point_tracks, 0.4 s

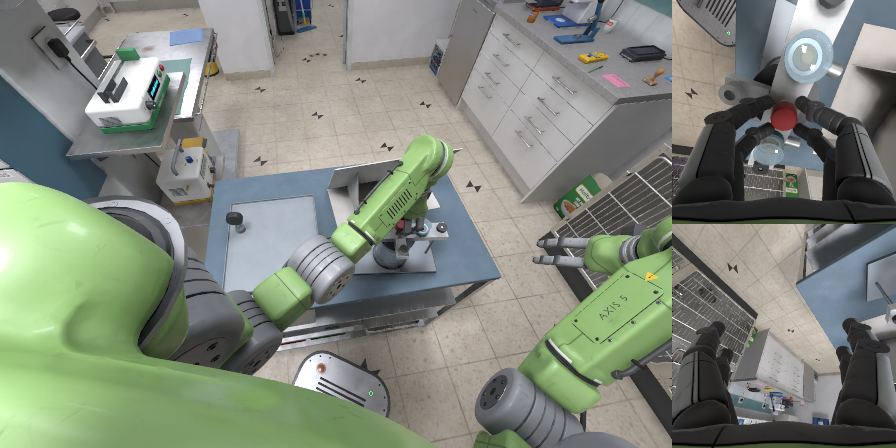R 504 80 522, 30 22 93, -89 -27 36, 126, tips 18 -74 147, 18 74 147, -18 74 147, -18 -74 147. L 187 2 732, 0 54 84, -35 -79 51, 23, tips 18 20 147, 18 -19 147, -18 -19 147, -18 20 147. Base. Head 23 57. Camera 825, 0 -54 -84
0: (627.4, 256.4, 0.411)
1: (629.6, 274.6, 0.496)
2: (540.5, 251.2, 0.548)
3: (0.018, -0.074, 0.147)
4: (0.018, 0.074, 0.147)
5: (-0.018, 0.074, 0.147)
6: (-0.018, -0.074, 0.147)
10: (410.8, 197.6, 0.631)
11: (396.9, 218.0, 0.743)
12: (404.0, 229.8, 0.721)
13: (0.018, 0.020, 0.147)
14: (0.018, -0.019, 0.147)
15: (-0.018, -0.019, 0.147)
16: (-0.018, 0.020, 0.147)
base: (0.000, 0.000, 0.000)
head: (0.406, 0.998)

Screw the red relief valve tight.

0: (627.2, 256.3, 0.411)
1: (629.6, 274.5, 0.496)
2: (540.4, 251.2, 0.548)
10: (410.6, 197.5, 0.631)
11: (392.9, 221.5, 0.737)
12: (407.5, 226.1, 0.728)
16: (-0.018, 0.020, 0.146)
head: (0.404, 0.998)
